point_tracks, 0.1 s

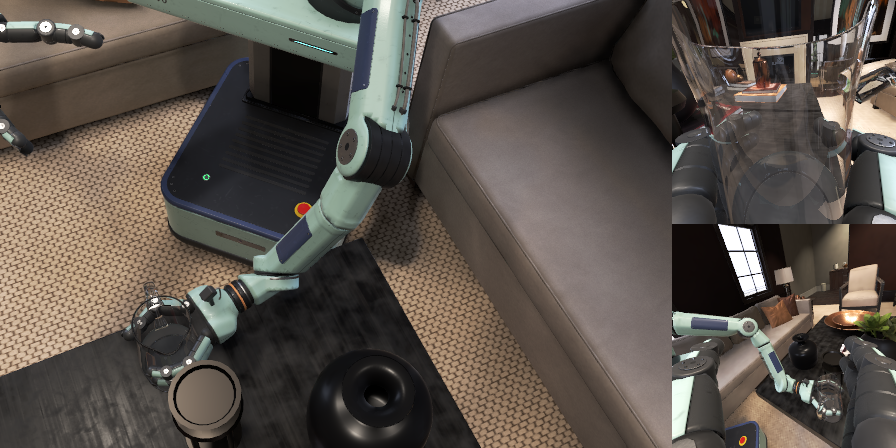R -401 -192 1029, 87 49 -2, -48 84 -23, 152, tips 0 -92 177, 15 90 178, -15 90 178. L -338 233 1300, -80 51 -31, -59 -71 38, 72, tips 0 51 176, 15 -39 176, -15 -47 177. Camera 1838, 8 -52 -85
0: (-20.8, 46.4, 1.031)
1: (86.2, 39.9, 1.049)
2: (16.6, 137.3, 1.009)
3: (0.000, -0.092, 0.177)
4: (0.015, 0.090, 0.178)
5: (-0.015, 0.090, 0.178)
10: (203.9, 316.5, 1.337)
11: (133.8, 333.6, 1.317)
12: (159.1, 373.3, 1.283)
13: (0.000, 0.051, 0.176)
14: (0.015, -0.039, 0.176)
15: (-0.015, -0.047, 0.177)

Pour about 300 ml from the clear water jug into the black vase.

0: (-20.5, 45.6, 1.031)
1: (86.5, 39.2, 1.049)
2: (16.9, 136.5, 1.009)
10: (202.7, 313.1, 1.320)
11: (133.8, 333.8, 1.298)
12: (155.3, 367.4, 1.269)
13: (0.000, 0.032, 0.174)
14: (0.015, -0.029, 0.175)
15: (-0.015, -0.039, 0.177)
